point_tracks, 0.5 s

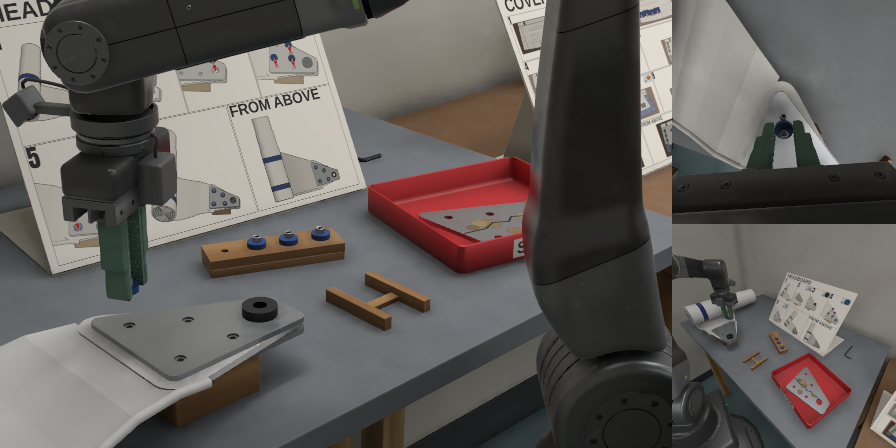R -179 46 959, -1 91 40, 27 -39 88, 20. Base. Camera 530, 1 -92 -40
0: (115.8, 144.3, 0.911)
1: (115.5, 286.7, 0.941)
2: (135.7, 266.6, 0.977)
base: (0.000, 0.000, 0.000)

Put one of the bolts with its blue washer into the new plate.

0: (116.2, 177.7, 0.922)
1: (117.5, 315.6, 0.956)
2: (134.6, 297.8, 0.986)
